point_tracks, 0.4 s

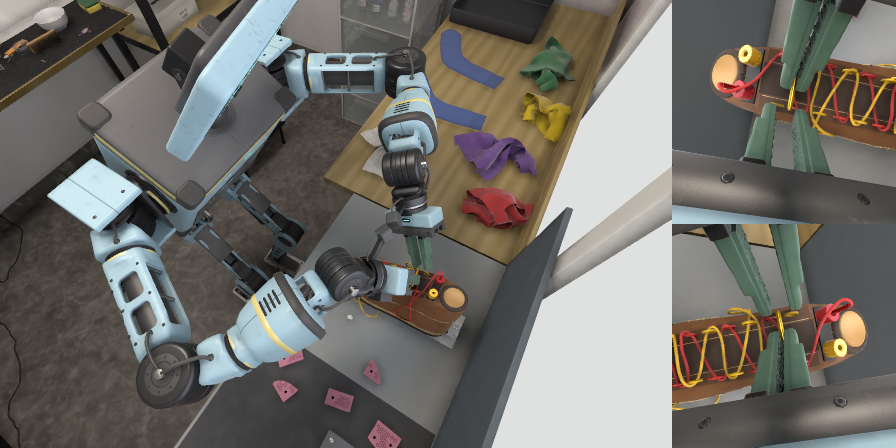R 159 115 725, 73 15 67, 67 7 -74, 3. L 184 81 739, 25 92 30, -66 -7 75, 17. Base. Camera 876, -4 -49 -87
0: (373.6, 275.4, 0.644)
1: (406.5, 276.9, 0.733)
2: (415.5, 278.9, 0.716)
10: (410.8, 208.8, 0.703)
11: (413.6, 259.7, 0.753)
12: (428.2, 262.4, 0.725)
base: (0.000, 0.000, 0.000)

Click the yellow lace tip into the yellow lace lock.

0: (379.4, 259.3, 0.638)
1: (409.0, 278.1, 0.721)
2: (417.0, 279.9, 0.706)
10: (423.1, 207.3, 0.719)
11: (419.4, 261.1, 0.755)
12: (434.1, 263.7, 0.727)
